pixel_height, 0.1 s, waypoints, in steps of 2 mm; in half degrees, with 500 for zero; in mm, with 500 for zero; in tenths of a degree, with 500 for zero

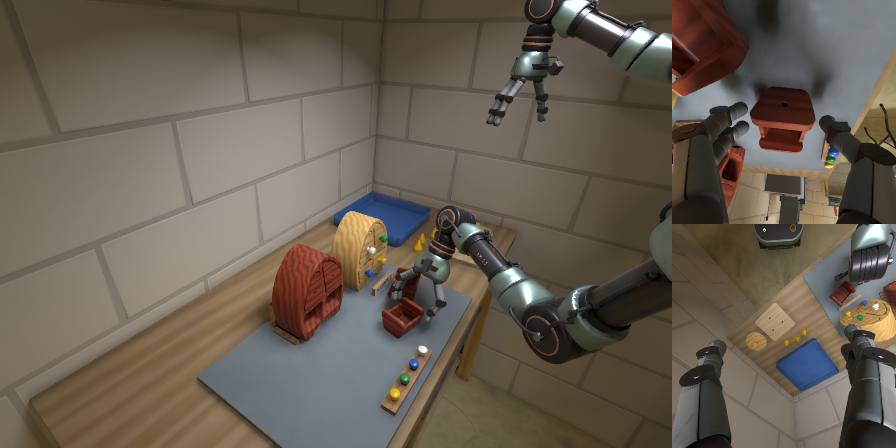R 454 170 888, 0 100 0, -95 0 -32, 126, tips 0 -75 146, 12 74 147, -12 74 147. L 200 595 680, -38 89 -24, 65 8 -75, 79, tips 0 49 145, 12 -48 147, -12 -48 146. Base. Camera 1520, 1 47 88, 100 -1 0

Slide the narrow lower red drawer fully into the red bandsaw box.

R518116675 L408311452500500500491t500496500i500503500m500504500 B500500500
